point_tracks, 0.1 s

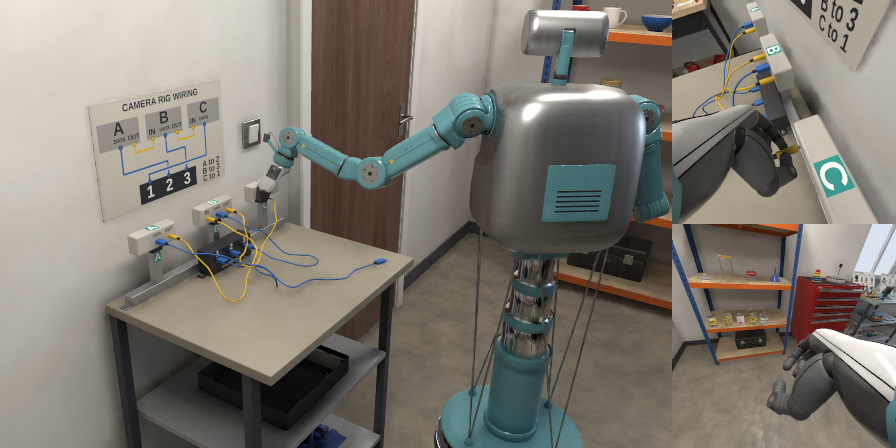R 906 -221 2207, -23 54 81, 93 -12 35, 10, tips 18 30 107, 17 65 108, 7 44 74. L -226 -78 1980, -21 59 77, 41 -67 62, 0, tips 17 -36 106, 19 -55 108, 6 -45 62. Base. Camera 860, 2 -92 -39
0: (614.6, 137.5, 2.110)
1: (591.0, 160.2, 2.201)
2: (597.7, 159.5, 2.212)
3: (0.018, 0.030, 0.107)
4: (0.017, 0.065, 0.108)
5: (0.007, 0.044, 0.074)
10: (268.0, 172.9, 1.887)
11: (264.4, 196.0, 1.986)
12: (261.4, 200.1, 1.974)
13: (0.017, -0.036, 0.106)
14: (0.019, -0.055, 0.108)
15: (0.006, -0.045, 0.062)
base: (0.000, 0.000, 0.000)

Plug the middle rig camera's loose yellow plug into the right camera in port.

0: (614.2, 137.4, 2.110)
1: (590.6, 160.1, 2.202)
2: (597.3, 159.4, 2.212)
3: (0.017, 0.029, 0.106)
4: (0.017, 0.064, 0.108)
5: (0.007, 0.044, 0.073)
10: (266.2, 172.5, 1.891)
11: (262.5, 195.6, 1.990)
12: (259.5, 199.7, 1.977)
13: (0.022, -0.054, 0.095)
14: (0.023, -0.037, 0.096)
